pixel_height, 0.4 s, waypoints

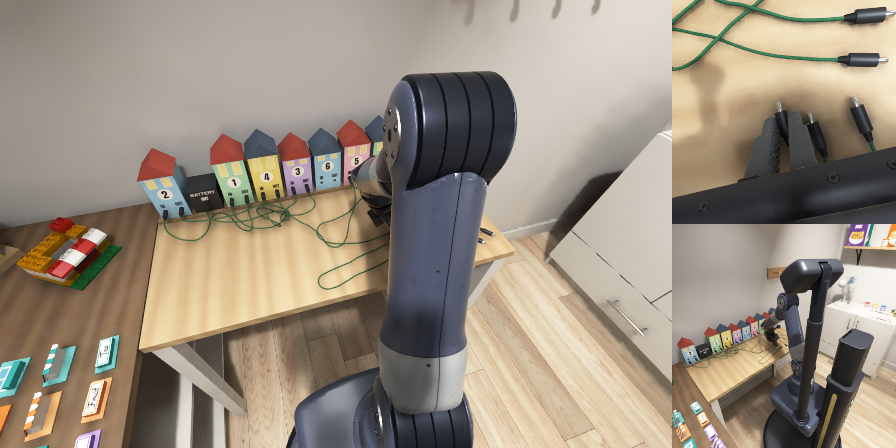R 161 585 515, 39 91 16, 38 0 -92, 12. Base. Head -16 48. Camera 601, 0 74 67, 100 0 0

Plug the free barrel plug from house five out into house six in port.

R396226020500500500488 B500500500
